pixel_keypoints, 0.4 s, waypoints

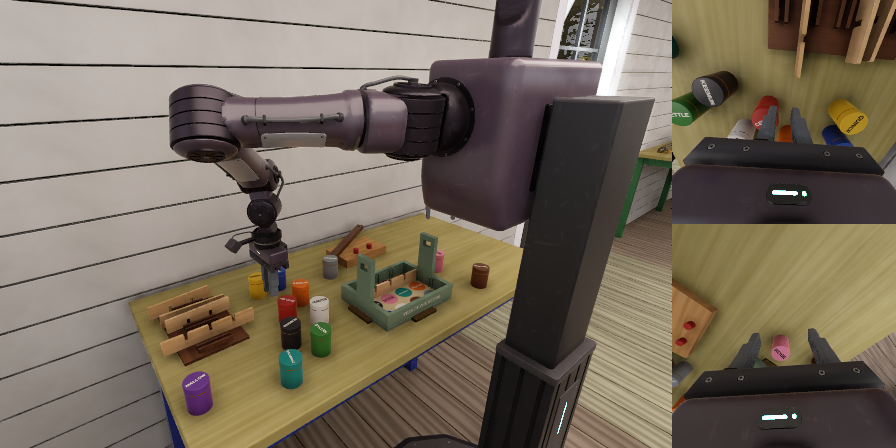R 341 -29 1220, 0 93 37, 100 3 -8, 68. L -160 159 920, 0 93 37, -61 -29 73, 20. Base. Camera 575, 0 -93 -37

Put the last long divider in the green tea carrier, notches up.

R606432500 L376553432379617436385628434 B500500500
